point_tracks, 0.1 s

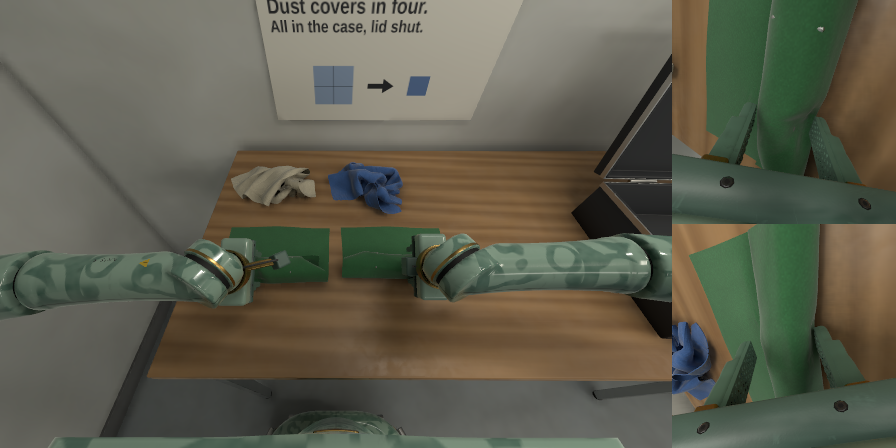R 166 88 547, 0 14 99, 0 99 -14, 57. L -173 97 541, -1 15 99, 0 99 -15, 52. Base. Head 0 52. Camera 516, 0 -62 -78
0: (433.3, 265.4, 0.428)
1: (411.4, 246.2, 0.552)
2: (412.9, 282.2, 0.541)
10: (231.3, 270.5, 0.423)
11: (252.8, 285.8, 0.536)
12: (254.4, 251.4, 0.547)
base: (0.000, 0.000, 0.000)
head: (0.001, 0.901)

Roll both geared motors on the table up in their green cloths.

0: (432.5, 265.2, 0.431)
1: (410.9, 247.6, 0.555)
2: (412.3, 280.2, 0.545)
10: (232.2, 270.1, 0.426)
11: (253.4, 284.6, 0.540)
12: (255.0, 252.1, 0.550)
